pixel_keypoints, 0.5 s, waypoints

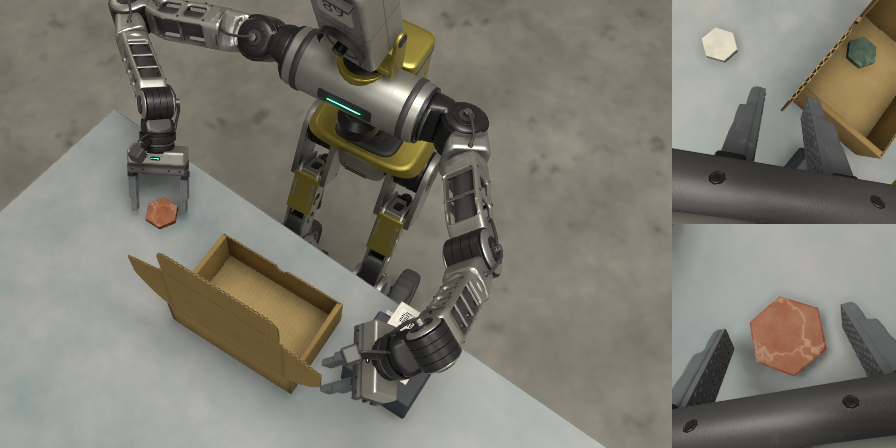R -353 -38 1557, -6 92 40, -100 -7 0, 86. L -8 232 1192, -67 33 66, 5 -88 48, 30. Base. Camera 1403, 4 -47 -88

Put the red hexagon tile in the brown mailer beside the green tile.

R323394509351481509299476509 L549699500 B500500500
